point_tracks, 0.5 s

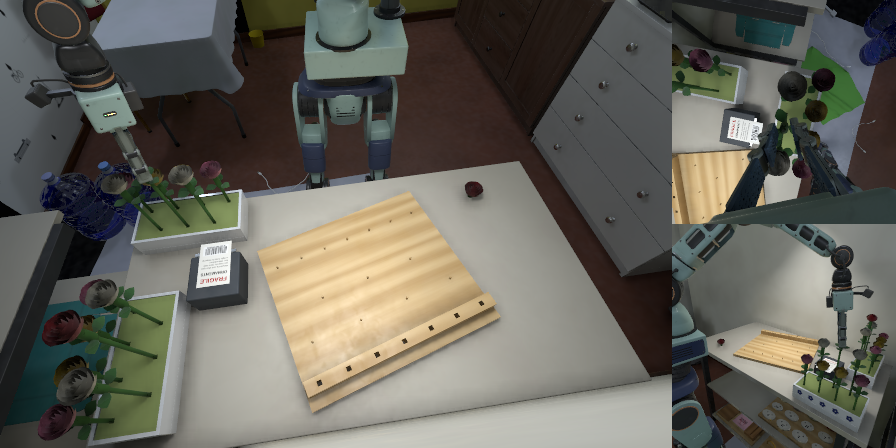R -399 -114 636, -10 61 79, -56 -69 46, 24. Base. Camera 1524, -5 -53 -85
0: (111.3, 115.1, 0.541)
1: (141.9, 173.6, 0.626)
2: (135.9, 160.5, 0.646)
base: (0.000, 0.000, 0.000)

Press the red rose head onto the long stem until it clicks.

0: (120.7, 93.1, 0.511)
1: (154.5, 163.7, 0.587)
2: (142.0, 139.2, 0.624)
